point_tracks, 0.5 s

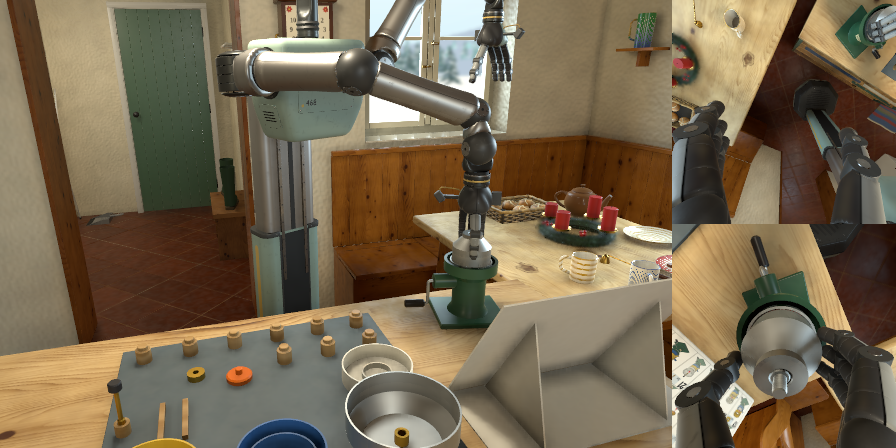R 330 48 1166, 2 95 31, 20 -31 93, 89, tips 0 -57 144, 23 46 147, 0 50 147, -23 44 147. L 450 -435 1420, 1 95 31, -77 21 -60, 126, tips 0 76 145, 23 -74 147, 0 -74 147, -23 -74 147. Base. Camera 607, -2 -95 -31
0: (474.6, 195.1, 1.129)
1: (472.7, 251.2, 1.115)
2: (469.9, 235.4, 1.217)
3: (0.000, -0.057, 0.144)
4: (0.023, 0.046, 0.147)
5: (0.000, 0.050, 0.147)
6: (-0.023, 0.044, 0.147)
10: (490.8, 32.2, 1.383)
11: (472.3, 76.5, 1.377)
12: (501.3, 75.2, 1.464)
13: (0.000, 0.076, 0.145)
14: (0.023, -0.074, 0.147)
15: (0.000, -0.074, 0.147)
16: (-0.023, -0.074, 0.147)
base: (0.000, 0.000, 0.000)

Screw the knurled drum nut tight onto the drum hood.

0: (476.4, 168.0, 1.109)
1: (474.8, 226.2, 1.086)
2: (471.3, 210.0, 1.206)
3: (0.000, -0.065, 0.145)
4: (0.023, 0.061, 0.147)
5: (0.000, 0.063, 0.147)
6: (-0.023, 0.061, 0.147)
10: (490.6, 32.1, 1.383)
11: (472.1, 76.5, 1.377)
12: (501.2, 75.1, 1.464)
